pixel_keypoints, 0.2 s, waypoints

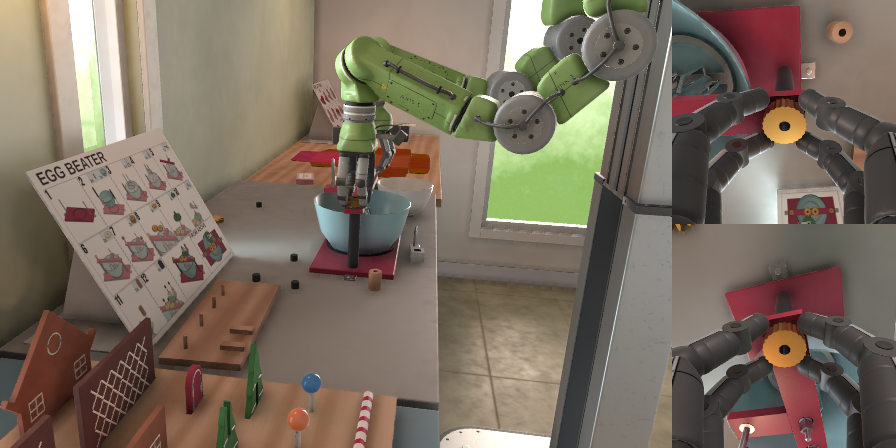R 80 -132 1375, -3 95 30, 94 13 -33, 20, tips 19 -18 146, 18 18 146, -18 18 146, -18 -17 146. L 38 -51 1121, -3 95 31, -24 29 -93, 20, tips 19 18 146, 18 -18 147, -18 -17 146, -18 18 147. Base. Camera 1269, 3 -95 -31

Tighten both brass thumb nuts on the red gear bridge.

R535340500525416493540416507t500501500i500500500m500500500r500500500 L521368501521463503516457498t500499500i500500500m500500500r500500500 B500500500
